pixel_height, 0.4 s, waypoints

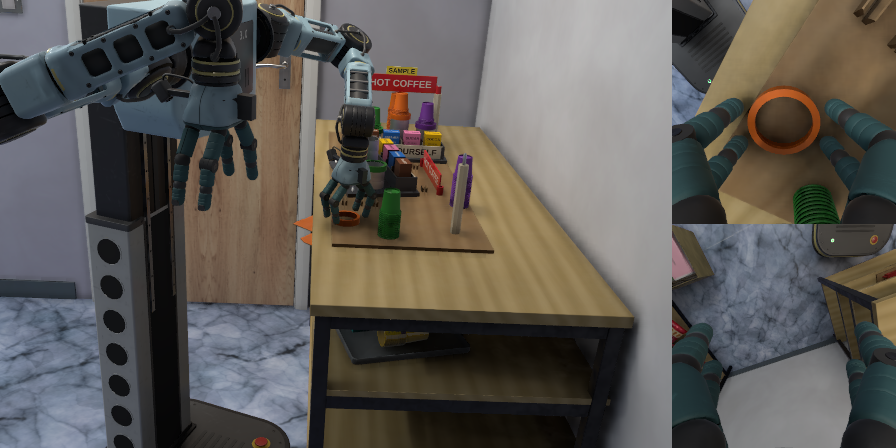R -140 311 867, 0 100 0, 35 0 94, 112, tips 19 -66 131, 19 66 131, -19 66 131, -19 -66 131. L 57 587 1480, -5 100 7, 82 0 58, 65, tips 19 41 131, 19 -41 131, -19 -41 131, -19 41 131. Base. Camera 619, 2 39 92, 100 -6 0

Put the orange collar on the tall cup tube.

R216181308t500500500i500500500m500500500r500500500 L345214024500500500501t500500500i500499500m500499500r500500500 B500500500
